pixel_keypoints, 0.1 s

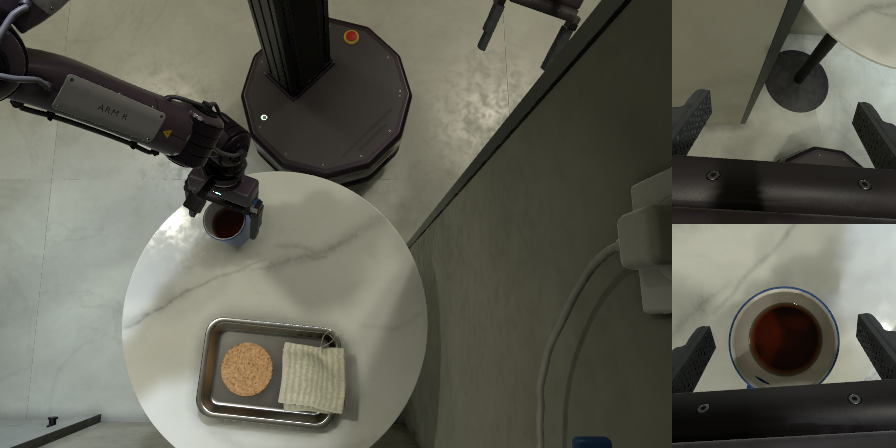R -207 -6 981, -16 59 79, -94 -34 7, 110. L 307 -292 904, -29 80 53, -96 -25 -16, 110. Camera 1773, -1 -18 -98

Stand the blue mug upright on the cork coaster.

R390437523421517520359482522 L713140500643227500711261500
